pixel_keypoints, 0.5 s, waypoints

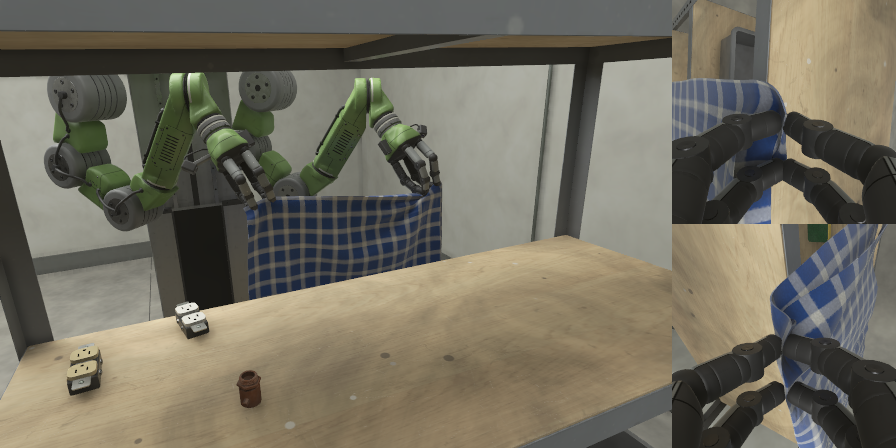R -143 -45 813, 56 83 -9, -21 24 95, 0, tips 19 -7 145, 18 6 146, -18 9 148, -18 -6 149. L 202 -85 939, 52 83 -20, 30 -40 -87, 0, tips 18 6 145, 18 -9 146, -18 -4 147, -18 4 147. Camera 1298, -4 -95 -30

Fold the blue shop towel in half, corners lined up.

R411447433441535430439537431t499530479i500456464m500452461r500549458 L588422435617495438612501440t500469479i500542468m500546461r500457462
